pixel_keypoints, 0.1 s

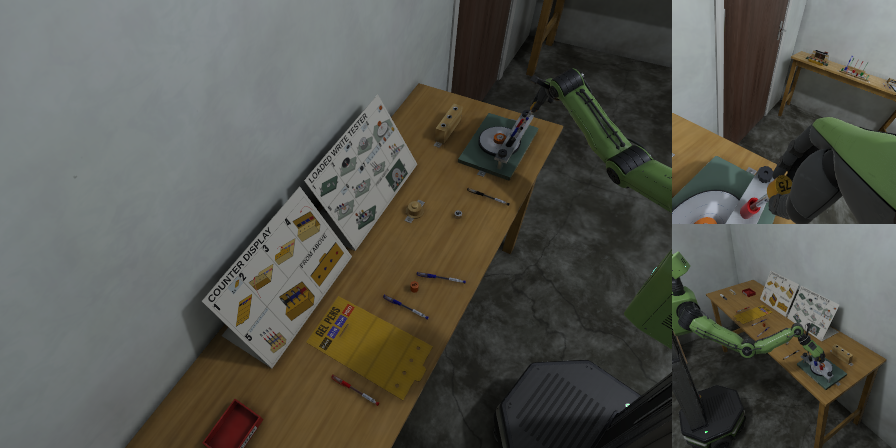R 655 -388 1575, -16 46 88, 48 -74 47, 16, tips 15 30 124, 23 60 126, 6 61 125, -11 43 56. Base. Camera 1294, -11 -59 -80

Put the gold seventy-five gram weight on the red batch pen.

R717284503696327505697321501t503518494i498487495m500494497r500500500 B500500500
